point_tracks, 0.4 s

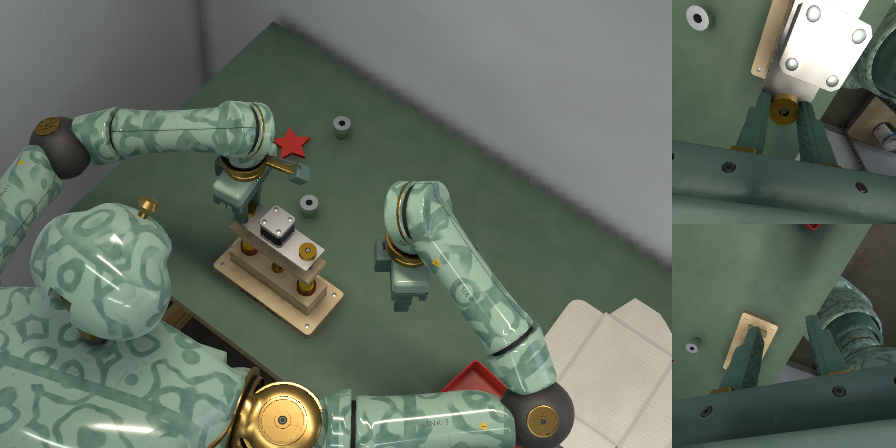R 92 90 1450, -5 50 86, 1 86 -50, 42. L -138 -27 1610, -5 50 86, -48 75 -46, 26. Base. Camera 1578, 4 -50 -86
0: (409.4, 246.1, 1.346)
1: (399.1, 267.8, 1.465)
2: (401.0, 307.0, 1.434)
10: (244.2, 163.6, 1.506)
11: (238.9, 216.9, 1.600)
12: (254.1, 194.9, 1.621)
base: (0.000, 0.000, 0.000)

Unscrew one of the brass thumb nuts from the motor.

0: (409.6, 245.9, 1.347)
1: (399.3, 267.7, 1.466)
2: (401.2, 306.9, 1.435)
10: (244.2, 162.9, 1.506)
11: (248.8, 210.6, 1.605)
12: (244.7, 200.3, 1.615)
